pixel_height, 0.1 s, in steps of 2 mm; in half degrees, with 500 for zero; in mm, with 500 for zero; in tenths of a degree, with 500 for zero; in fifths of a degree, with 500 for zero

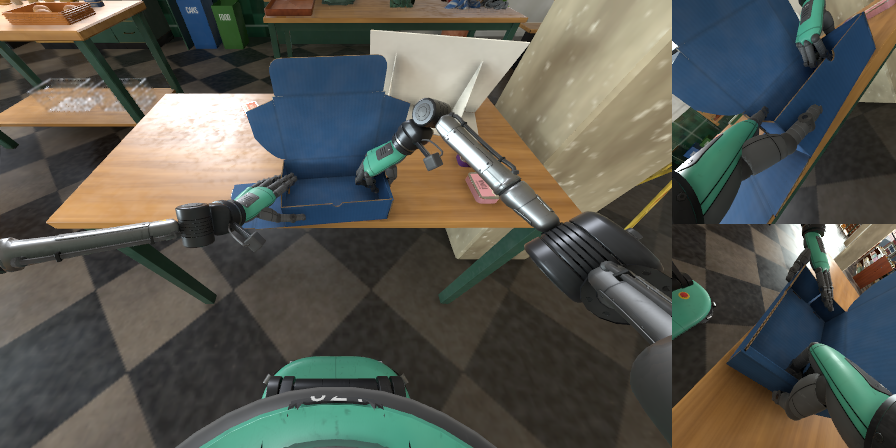R 115 441 435, 14 98 11, -99 15 -5, 7, tips 16 33 124, 18 50 124, 5 59 97, -12 56 90, -21 44 63. L -154 465 360, 14 95 28, -43 32 -84, 77, tips 98 -62 76, 22 -149 89, 5 -158 97, -22 -143 98, -40 -121 88. Base. Head 0 46. Camera 1263, 0 81 58, 100 0 0

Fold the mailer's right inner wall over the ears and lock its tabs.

R376189410498500499493t505540477i506470480m500503503r499503502l500501508 L276217394497500501485t491487499i501502503m498501502r505500501 B500500500
